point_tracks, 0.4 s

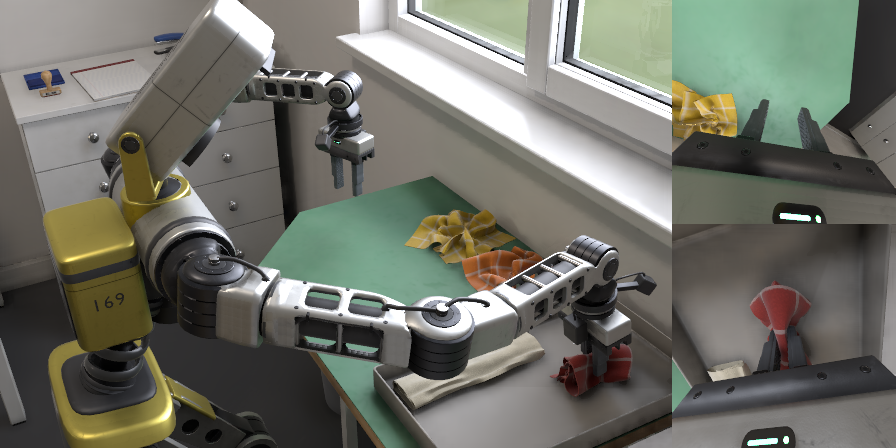R 409 221 1254, 21 80 56, 43 44 -79, 11. L 25 -78 1628, 5 86 50, -72 -32 62, 42. Base. Camera 875, -5 -86 -50
0: (592.0, 305.9, 1.187)
1: (587.3, 356.9, 1.266)
2: (600.8, 368.2, 1.242)
10: (344.6, 130.9, 1.567)
11: (336.3, 180.5, 1.647)
12: (358.1, 189.2, 1.609)
base: (0.000, 0.000, 0.000)

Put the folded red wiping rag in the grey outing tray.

0: (601.6, 307.1, 1.199)
1: (597.9, 358.6, 1.276)
2: (608.8, 367.6, 1.256)
10: (344.6, 131.0, 1.567)
11: (336.3, 180.5, 1.647)
12: (358.1, 189.3, 1.609)
